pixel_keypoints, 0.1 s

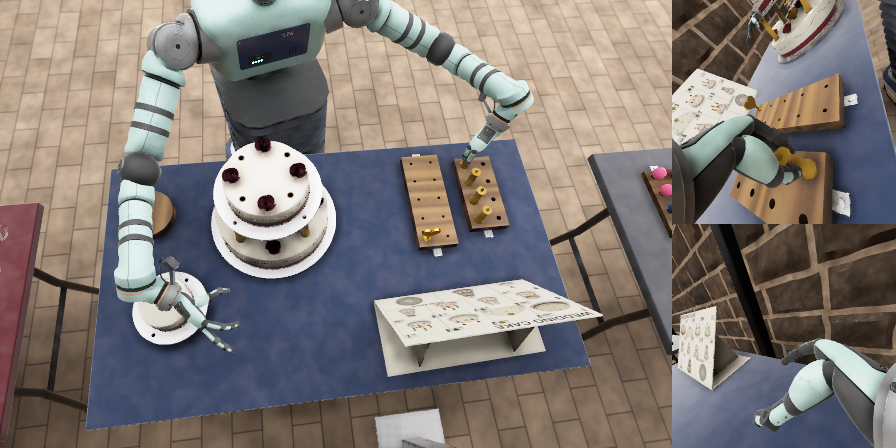R -237 188 945, 79 -5 61, 33 87 -36, 81, tips 13 -1 104, 18 79 105, 3 128 86. L 387 -197 1237, -5 39 92, 62 -71 34, 15, tips 13 -24 105, 18 -51 106, 3 -51 106. Base. Camera 1117, 5 -39 -92

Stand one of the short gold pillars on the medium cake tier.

R339639500t500500500i500499500m500500500 L646360498633394496630401500t501485496i499508497m500502498 B500500500
